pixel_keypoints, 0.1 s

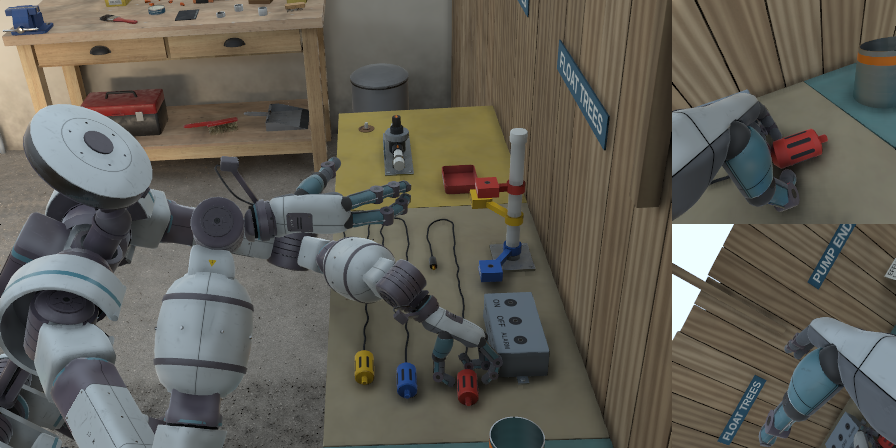R 48 -73 1309, 65 -46 60, 76 35 -55, 119, tips 21 -14 152, 30 130 154, 6 130 155. L 280 335 1708, 15 97 20, -98 11 18, 34, tips 23 -21 138, 24 -96 140, 9 -55 93. Base. Camera 1211, -7 -85 -53

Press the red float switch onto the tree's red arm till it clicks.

R480481500 L624658500616739501644736500t500500500i500500500m499500500 B500500500
